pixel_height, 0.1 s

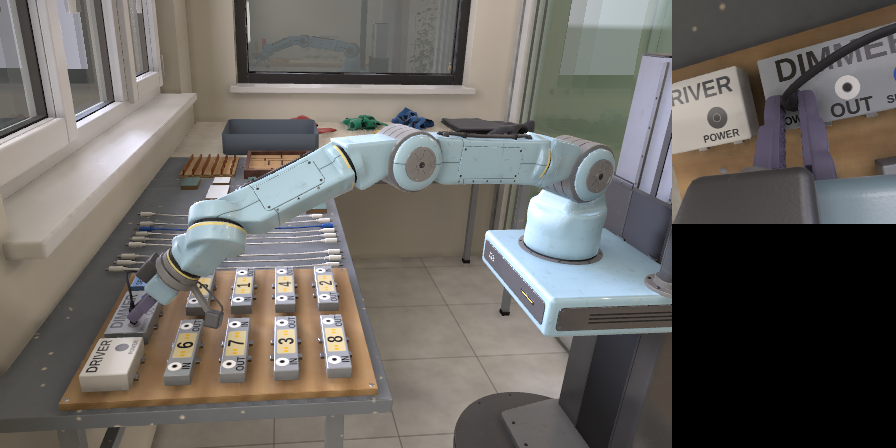R -301 439 711, -69 73 -2, -3 0 100, 10. Camera 500, 1 37 93, 100 -2 0

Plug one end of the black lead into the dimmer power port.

R138321043500500499490
